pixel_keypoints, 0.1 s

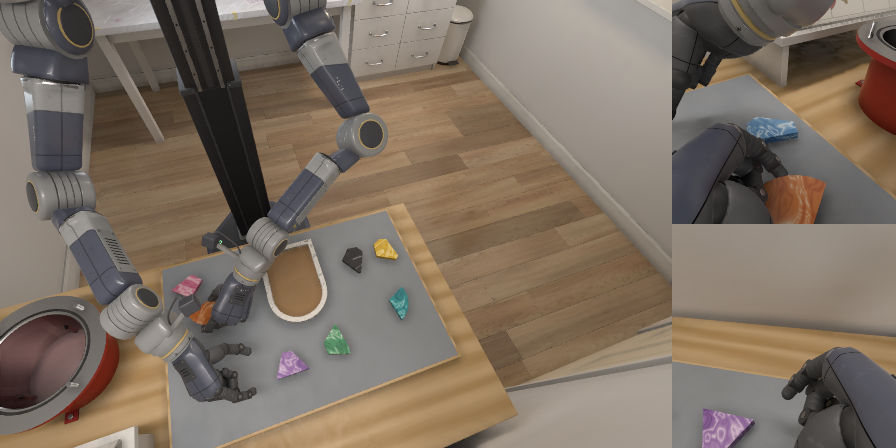R -172 286 623, 59 27 76, 27 82 -50, 38, tips 15 10 125, 15 84 125, 6 43 74, -10 40 66, -22 39 60. L -287 201 722, -65 39 65, 2 -85 53, 32, tips 15 -14 124, 15 -78 125, 6 -44 70, -10 -40 62, -21 -39 56. Base. Camera 763, 4 -53 -85

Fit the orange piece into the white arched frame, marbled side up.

R354726500409692502413744498t500500500i500500500m500500499r500500499l500500500 L397604472374613469371639479t500492499i501506499m500500497r500500497l500500498 B500500500
